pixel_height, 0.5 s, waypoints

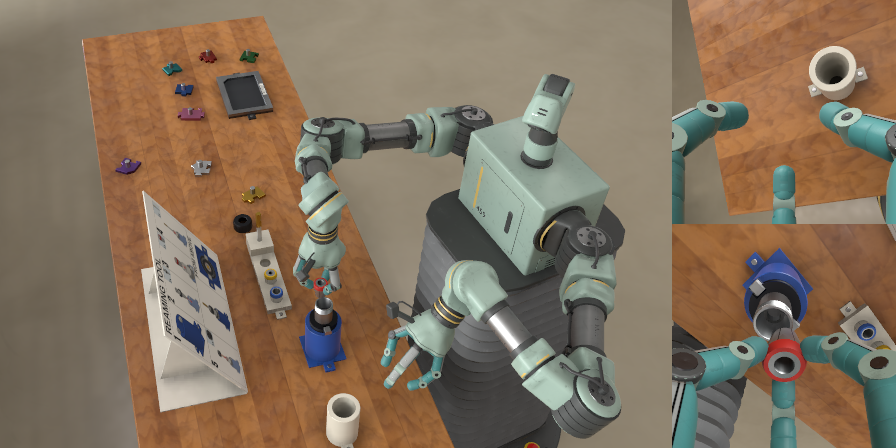R 10 1283 1080, 0 100 1, -57 0 82, 25, tips 0 -21 146, 19 11 146, -16 9 146. L 156 1262 837, -51 80 -31, -45 5 89, 58, tips 0 37 147, 32 -19 147, -32 -18 147. Base. Camera 1510, 2 71 70, 100 -3 0

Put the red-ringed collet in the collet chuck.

R323286227499499500486t500517492i480486487m520489488 L396373249500500500501t500500500i501500500m500499500 B500500500
